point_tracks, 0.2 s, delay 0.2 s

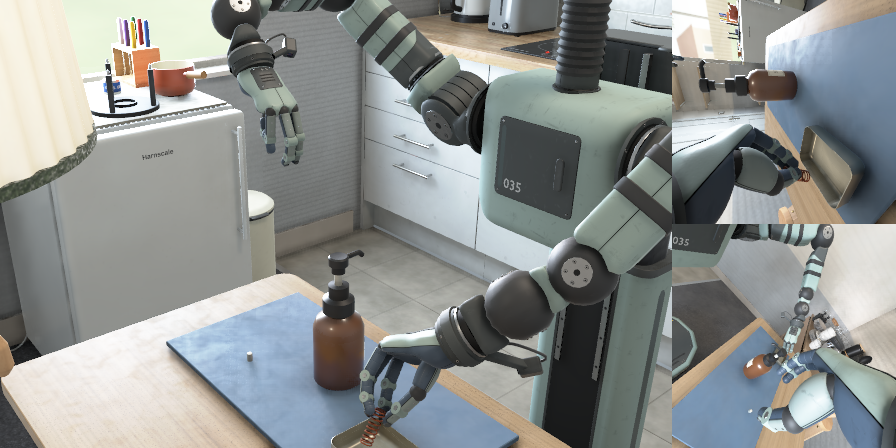R -78 -102 1063, 0 92 39, 53 33 -78, 44, tips 12 11 104, 20 67 105, 5 67 106, -8 34 55. L 54 211 852, -47 88 -1, 61 32 -72, 1, tips 13 -31 104, 18 -40 104, 3 -49 105, -10 -41 102. Base. Camera 1417, 0 -91 -40
0: (276.7, 64.4, 1.015)
1: (269.1, 144.6, 1.087)
2: (290.5, 156.3, 1.038)
3: (0.012, 0.011, 0.104)
4: (0.020, 0.067, 0.105)
5: (0.005, 0.067, 0.106)
6: (-0.008, 0.034, 0.055)
10: (432.8, 316.6, 0.853)
11: (389.2, 416.1, 0.844)
12: (376.6, 406.6, 0.860)
13: (0.013, -0.031, 0.104)
14: (0.018, -0.040, 0.104)
15: (0.003, -0.049, 0.105)
16: (-0.010, -0.041, 0.102)
base: (0.000, 0.000, 0.000)

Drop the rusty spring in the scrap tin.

0: (277.0, 64.3, 1.015)
1: (269.3, 144.4, 1.088)
2: (290.8, 156.2, 1.038)
3: (0.012, 0.011, 0.105)
5: (0.005, 0.068, 0.106)
10: (433.5, 319.8, 0.854)
11: (389.7, 418.8, 0.846)
12: (378.0, 409.9, 0.861)
13: (0.012, -0.037, 0.102)
14: (0.018, -0.039, 0.103)
15: (0.003, -0.044, 0.103)
16: (-0.010, -0.040, 0.102)
